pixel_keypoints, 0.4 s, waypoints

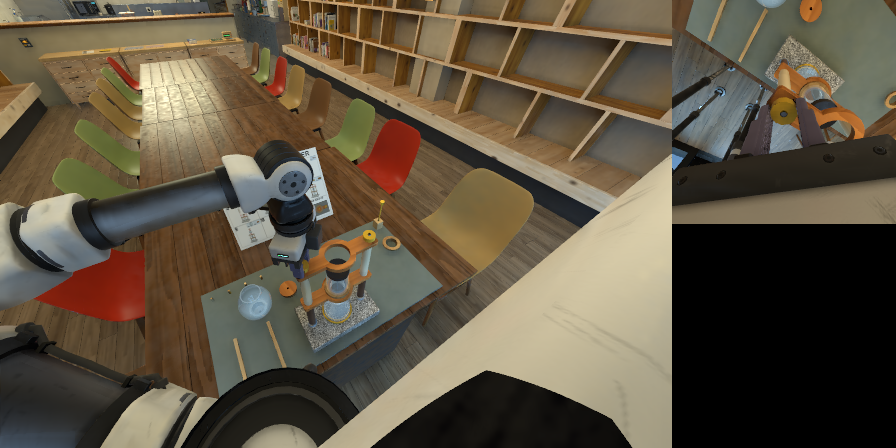R -71 83 477, 0 69 72, 19 -71 68, 29. Base. Head -32 46. Camera 1465, 0 -69 -72

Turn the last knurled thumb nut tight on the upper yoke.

R457499500461571507468548493 B500500500
